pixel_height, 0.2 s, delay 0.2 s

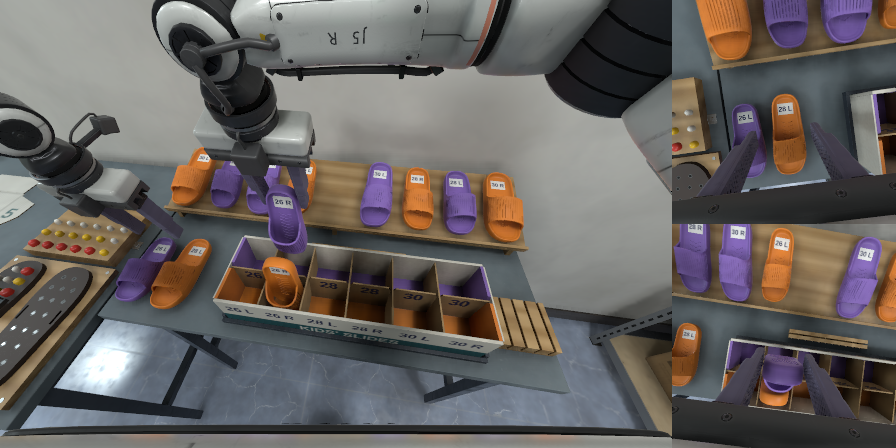R -88 298 309, 4 97 26, 99 0 -14, 56. L -373 399 321, 4 98 19, 99 -1 -14, 77. Base. Head 0 50. Camera 551, 0 77 64, 100 0 0

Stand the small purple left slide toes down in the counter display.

R284197253499500500499 L139231106498500501500 B500500500 E500500
